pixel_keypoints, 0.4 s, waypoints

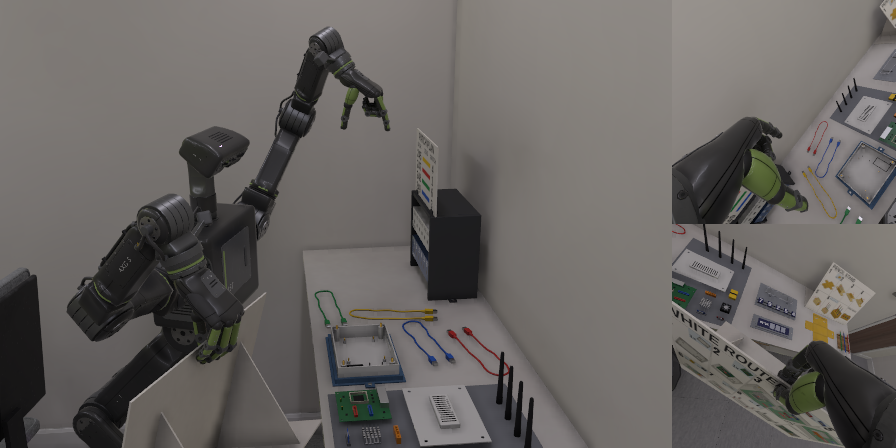R -198 197 1095, -24 89 39, 93 33 -17, 0, tips 15 36 124, 21 49 125, 5 49 124, -13 48 121, -28 48 109. L 74 -243 1713, 2 95 32, -96 -7 26, 66, tips 15 9 124, 15 -101 125, 6 -43 75, -10 -40 67, -22 -38 60. Base. Camera 905, -2 -95 -32

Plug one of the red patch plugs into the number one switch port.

R388586500369680500380687500t507525489i497483491m500495497r501498499l500500500 L540316505530386507551387514t500475501i500523501m500500500r500500499l500500499 B500500500
